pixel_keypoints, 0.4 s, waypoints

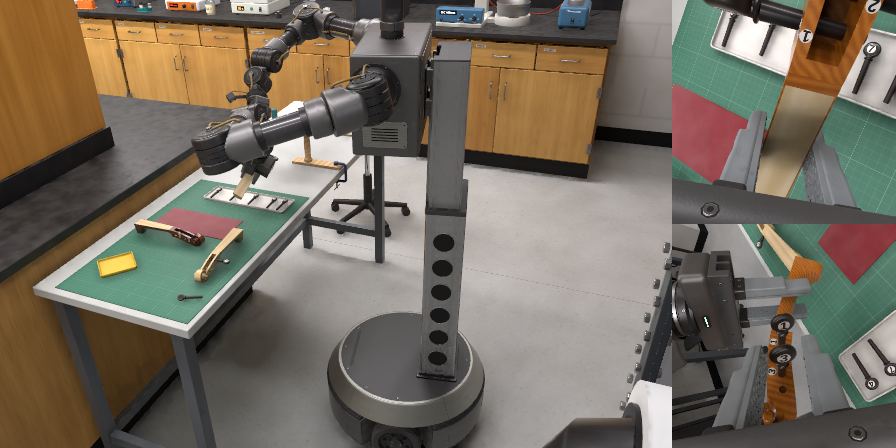R -256 -271 1899, -1 94 -35, -48 30 82, 27. L -269 -145 1868, -31 47 83, 88 48 6, 27. Base. Camera 1759, -4 -86 -51

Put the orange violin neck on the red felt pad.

R418302494418350501411357501 L414397503410434501405429503 B500500500
